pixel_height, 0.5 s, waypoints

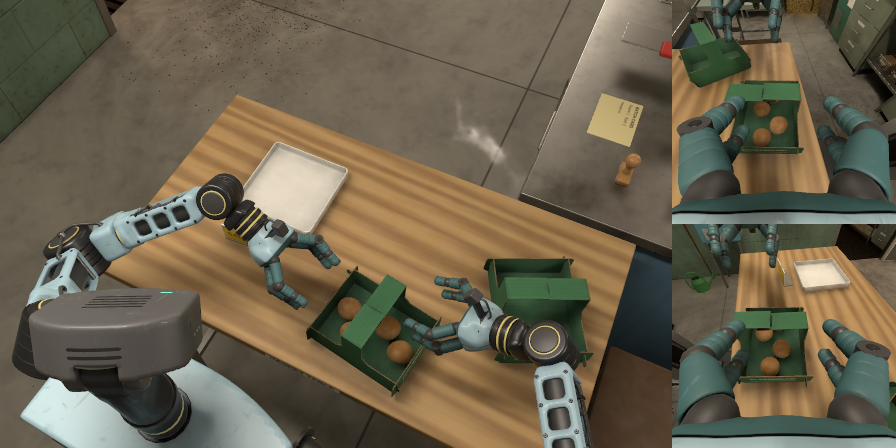R 132 958 426, -71 49 51, 59 0 81, 79, tips 19 -48 131, 19 48 131, -19 48 131, -19 -48 131. L -71 958 484, 71 49 -50, -58 0 -82, 80, tips 18 48 131, 19 -48 131, -19 -49 131, -19 48 131. Base. Camera 1159, -3 85 53, 100 3 0

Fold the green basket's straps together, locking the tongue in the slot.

R456353210497499496499t500499499i500500500m500501500r500500500 L291250210503501504501t500500500i500500500m500500500r500500500 B500500500
